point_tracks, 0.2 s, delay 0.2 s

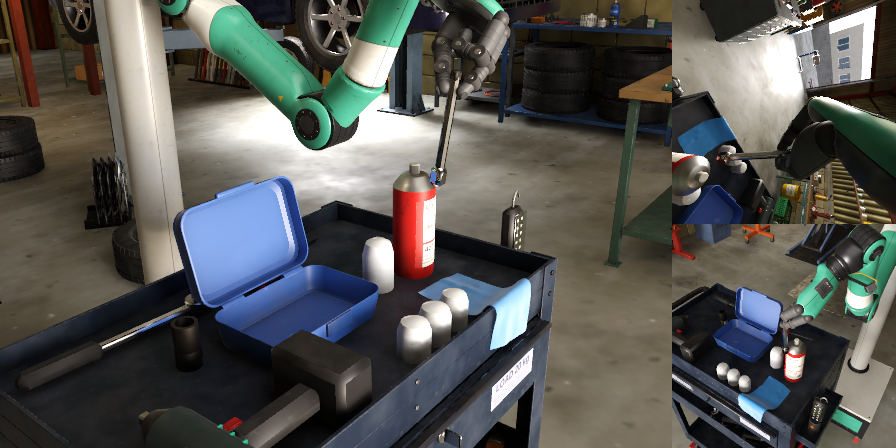R 166 -196 948, -34 91 -23, 84 18 -51, 0, tips 22 43 153, 27 70 155, 9 56 78. Camera 1476, -3 -93 -37
0: (479.7, 8.1, 0.975)
1: (448.0, 80.6, 0.953)
2: (461.4, 81.8, 0.943)
3: (0.022, 0.043, 0.153)
4: (0.027, 0.070, 0.155)
5: (0.009, 0.056, 0.078)

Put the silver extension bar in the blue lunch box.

0: (432.4, 40.3, 0.947)
1: (394.8, 115.1, 0.929)
2: (407.4, 116.9, 0.918)
3: (0.027, 0.064, 0.146)
4: (0.028, 0.049, 0.147)
